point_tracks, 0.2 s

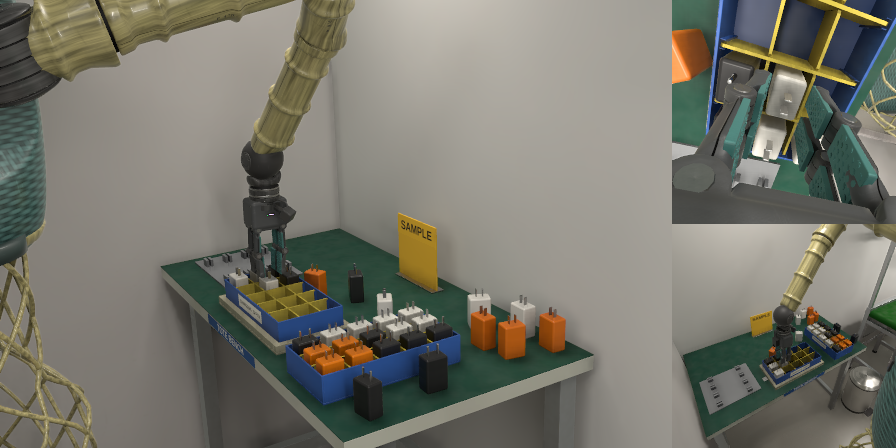R -144 86 1696, 3 96 29, -88 16 -45, 34. Base. Camera 674, -5 -95 -29
0: (264.2, 209.2, 1.662)
1: (278.6, 261.2, 1.709)
2: (255.4, 265.9, 1.684)
base: (0.000, 0.000, 0.000)

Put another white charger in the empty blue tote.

0: (275.1, 201.9, 1.649)
1: (292.7, 253.6, 1.701)
2: (262.5, 260.1, 1.666)
